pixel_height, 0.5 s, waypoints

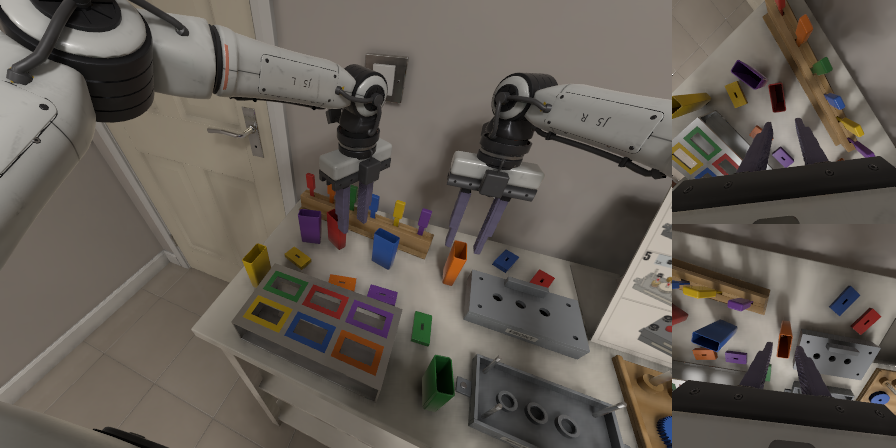R 248 389 360, -6 99 -16, 93 0 -36, 41. L 35 391 423, 0 100 0, 80 0 60, 41. Base. Camera 500, 0 69 73, 100 0 0

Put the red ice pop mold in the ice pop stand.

R463242111501500500500 L336208109501500499500 B500500500
